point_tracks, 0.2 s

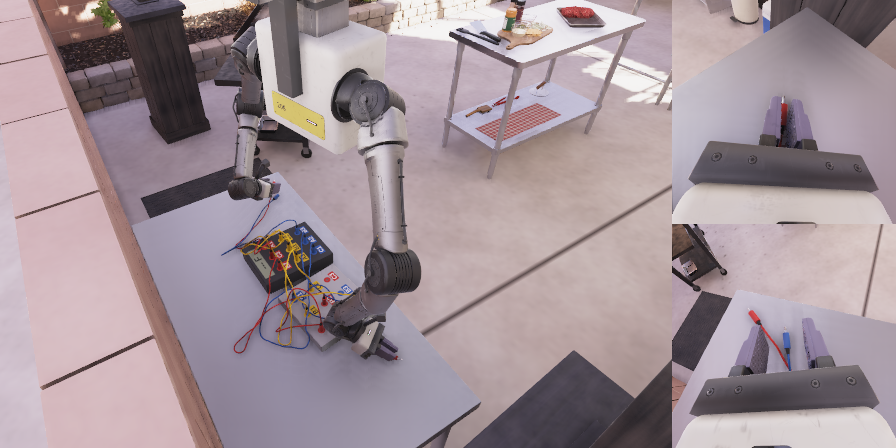R -247 -147 1744, 48 -15 86, 84 36 -41, 44. L 153 362 1277, 83 56 4, -39 64 -67, 11. Base. Camera 1163, -2 -73 -68
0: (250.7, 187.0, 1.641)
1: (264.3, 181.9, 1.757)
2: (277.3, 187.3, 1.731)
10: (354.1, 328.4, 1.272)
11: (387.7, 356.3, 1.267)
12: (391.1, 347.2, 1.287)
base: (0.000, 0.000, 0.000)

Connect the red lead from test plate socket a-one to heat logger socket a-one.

0: (250.6, 192.2, 1.659)
1: (264.3, 185.8, 1.774)
2: (277.2, 191.2, 1.748)
10: (354.0, 328.7, 1.272)
11: (388.1, 355.1, 1.271)
12: (390.3, 349.2, 1.284)
